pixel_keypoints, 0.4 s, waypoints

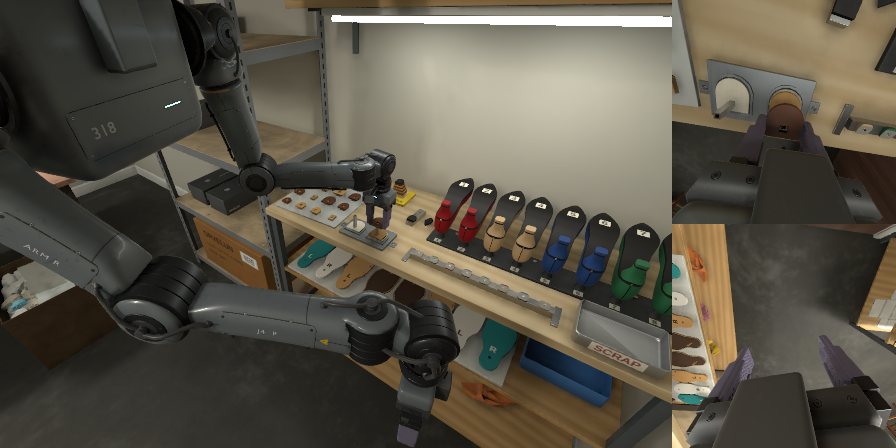R 132 314 552, 4 81 59, -36 56 -75, 94. L 138 -8 1052, 4 81 59, 80 33 -50, 49. Base. Camera 699, -4 -81 -59

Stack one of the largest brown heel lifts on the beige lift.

R583713500 L542450504549501506533493501 B500500500
